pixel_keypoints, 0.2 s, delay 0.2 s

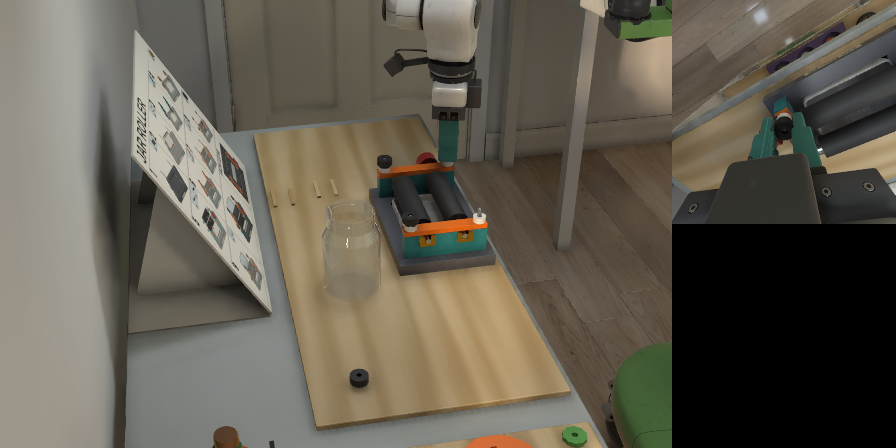R 174 -116 1479, 3 84 53, -15 53 -83, 20. Base. Camera 796, -3 -84 -54

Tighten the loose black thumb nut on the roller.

R612282500618384493601391507 B500500500
